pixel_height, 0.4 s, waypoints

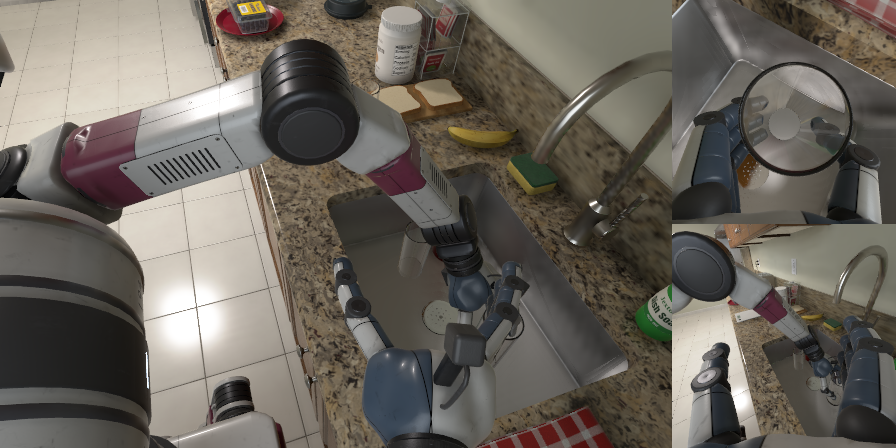R 86 334 199, 14 16 98, 99 0 -14, 126, tips 0 -75 145, 23 74 147, 0 74 147, -23 74 147. L 281 683 305, 42 79 -45, -72 -1 -69, 56, tips 0 41 145, 23 -27 146, 0 -32 146, -23 -28 147. Camera 865, 1 78 63, 100 -2 0

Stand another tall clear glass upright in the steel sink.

R422282531500500500500 L480345131500499500486t500477496i500512497m500512498r500513497
